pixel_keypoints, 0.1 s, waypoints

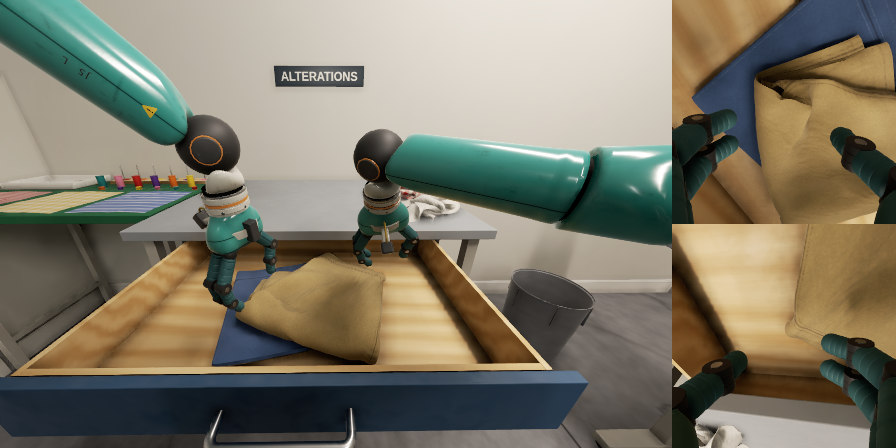R 105 65 480, 19 68 71, -98 13 14, 58, tips 0 -38 146, 12 37 147, -12 37 147. L -148 104 400, 5 87 50, 45 -47 76, 73, tips 0 46 146, 12 -44 146, -12 -45 147. Base. Head 0 23. Camera 1002, 0 -92 -39

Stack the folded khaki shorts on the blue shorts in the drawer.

R544488514567550491527546518t500500500i500500500m500500500 L397499497435560504394616493i500500500m500500500 B500500500 E499500
